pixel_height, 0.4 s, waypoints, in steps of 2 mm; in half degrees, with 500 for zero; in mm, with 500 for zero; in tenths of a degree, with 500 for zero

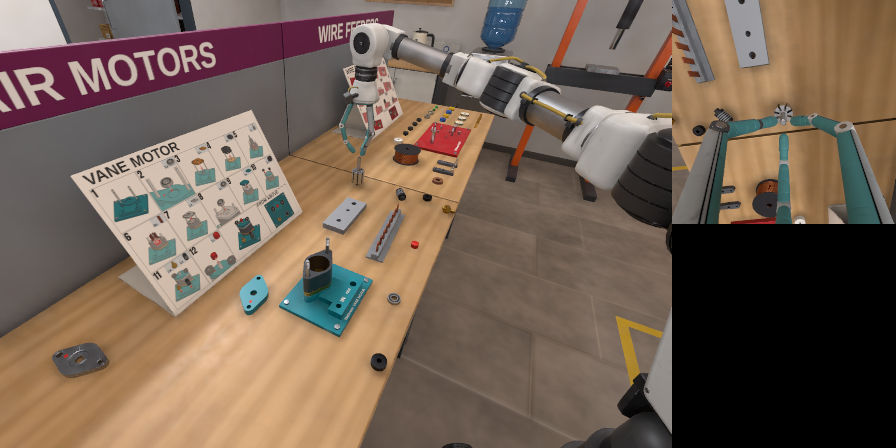R 87 402 906, 0 100 0, -41 0 91, 23, tips 0 -18 200, 16 9 199, -16 9 200. Base. Camera 1377, 2 61 79, 100 -4 0

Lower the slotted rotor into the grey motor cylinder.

R359153480500500500499t500500500i500500500m500501500 B500500500
